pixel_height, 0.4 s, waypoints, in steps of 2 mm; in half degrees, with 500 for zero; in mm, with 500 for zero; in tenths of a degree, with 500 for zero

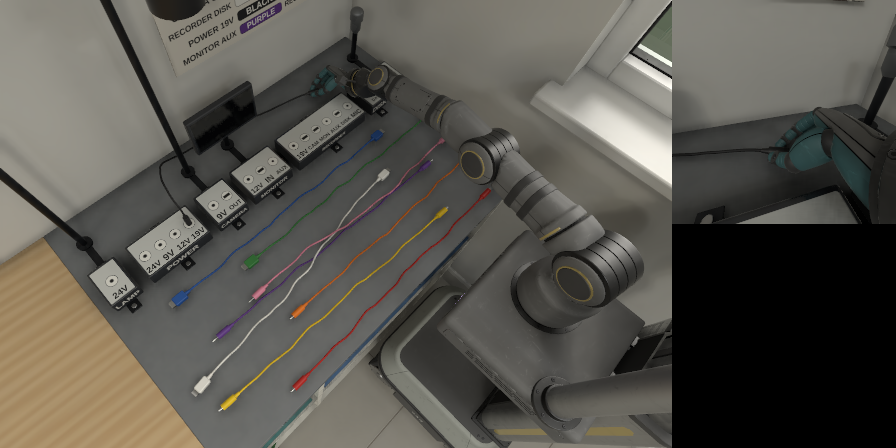R -17 839 796, -71 69 -11, -17 -2 99, 1, tips 14 29 105, 14 50 105, 5 37 53. Base. Camera 1655, 4 90 44, 100 -5 0

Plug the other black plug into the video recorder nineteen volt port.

R320090429500507496499t500505498i500495499m500500501 B500500500
